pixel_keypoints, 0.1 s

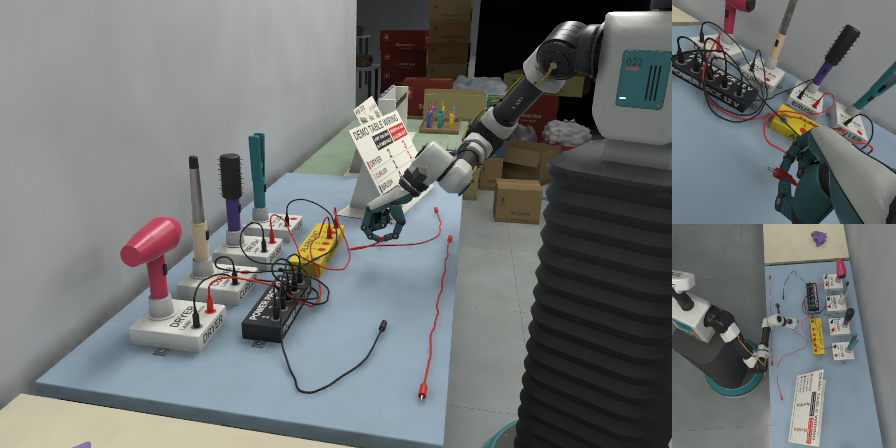R 104 42 1334, -5 98 16, -97 -9 21, 0, tips 14 35 108, 20 55 110, 7 45 63, -11 43 56, -22 42 51. Base. Camera 1379, 0 -94 -34

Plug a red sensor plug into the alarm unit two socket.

R554470519552546504546546503t503512494i501489493m500500500r500500500l500500500 B500500500
